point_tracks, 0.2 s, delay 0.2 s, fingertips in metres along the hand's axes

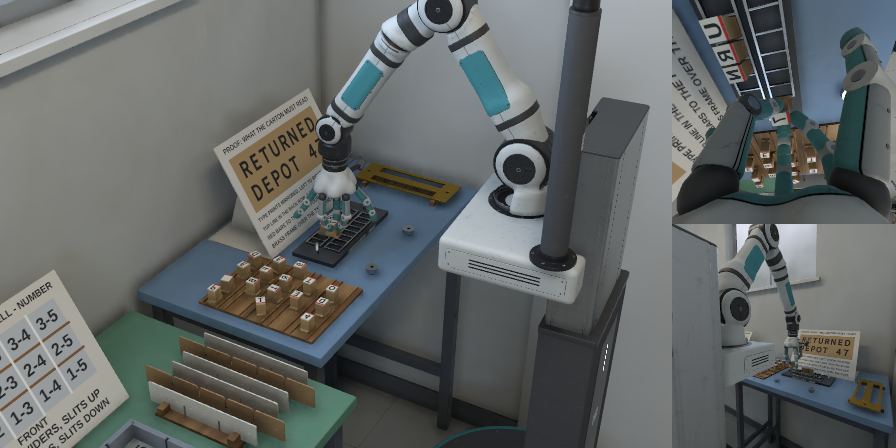R -1 -4 2203, 1 86 51, -7 51 -86, 17, tips 0 -15 147, 89 -29 145, 9 13 146, -11 15 147, -96 -31 143. Base. Camera 1220, -1 -86 -51
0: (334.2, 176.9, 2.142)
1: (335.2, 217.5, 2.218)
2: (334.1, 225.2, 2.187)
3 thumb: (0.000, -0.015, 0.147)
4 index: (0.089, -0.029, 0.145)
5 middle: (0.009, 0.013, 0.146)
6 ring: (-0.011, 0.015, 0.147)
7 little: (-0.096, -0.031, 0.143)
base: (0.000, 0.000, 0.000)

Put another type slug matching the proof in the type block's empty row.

0: (335.8, 178.4, 2.150)
1: (335.7, 221.3, 2.217)
2: (335.2, 225.6, 2.198)
3 thumb: (-0.001, -0.008, 0.143)
5 middle: (0.006, 0.011, 0.145)
6 ring: (-0.005, 0.006, 0.142)
7 little: (-0.100, -0.032, 0.140)
